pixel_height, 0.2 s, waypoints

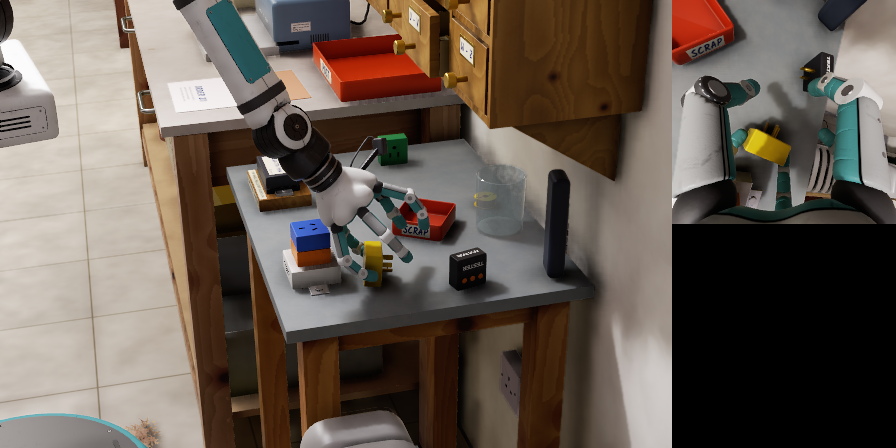R 63 811 1527, 64 77 2, -22 20 -95, 98, tips 0 -56 147, 53 -17 147, 33 46 147, -35 47 147, -56 -18 147. Base. Camera 872, -1 45 89, 100 3 0

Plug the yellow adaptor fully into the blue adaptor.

R392238071500500500499t500500500i501500500m500500500r502498500l503500500 B500500500
